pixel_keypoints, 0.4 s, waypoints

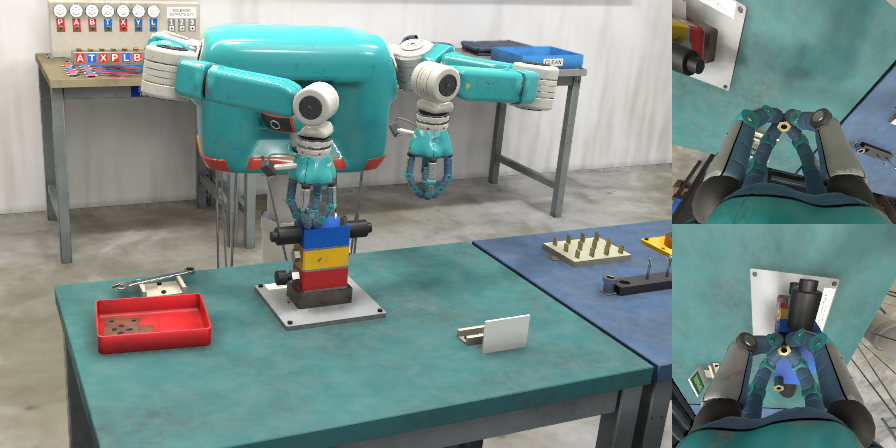R -47 -6 1582, -6 94 34, 28 -31 91, 8, tips 0 -11 122, 11 0 122, 0 10 122, -11 0 122. L 175 -61 1684, -4 93 35, -4 -36 93, 7, tips 0 11 122, 11 0 123, 0 -10 123, -11 0 123. Base. Camera 707, 5 -94 -34

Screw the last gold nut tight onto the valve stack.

R477398500468493506478493494t500511494i483500490m500483489r517500489 L594360500588448498590453502t500487492i482504489m499517489r518504489 B500500500
